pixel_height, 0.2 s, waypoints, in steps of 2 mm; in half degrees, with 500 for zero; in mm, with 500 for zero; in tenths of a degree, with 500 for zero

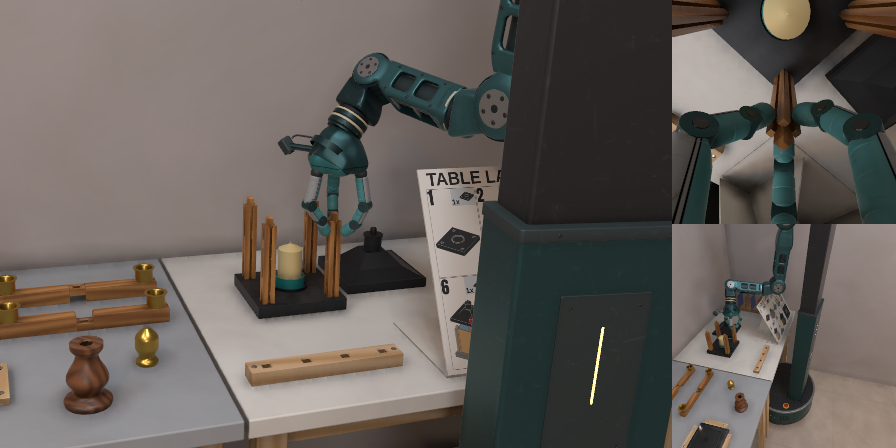R 20 447 1358, 0 100 0, 80 0 60, 19, tips 0 -18 152, 15 8 152, -16 9 152. Base. Camera 1350, 2 31 95, 100 -5 0

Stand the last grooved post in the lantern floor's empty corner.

R334225451500500500505t500497500i501501500m498501500 B500500500
